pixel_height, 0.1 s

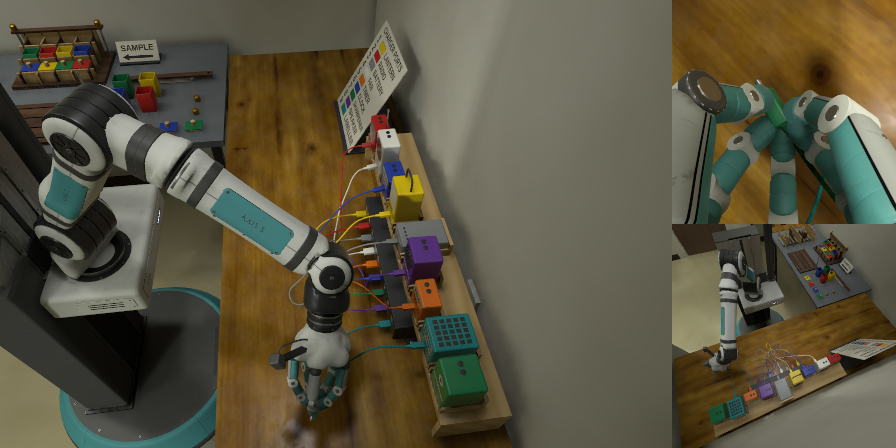R -28 812 254, -10 82 -56, 14 57 81, 11, tips 0 -25 146, 12 -4 147, 6 6 146, -5 6 146, -11 -5 148. Base. Camera 906, 1 78 63, 100 -1 0

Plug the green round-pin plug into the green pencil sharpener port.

R321403099499495500489t500509496i484505491m491489492r509490491l517507490 B500500500
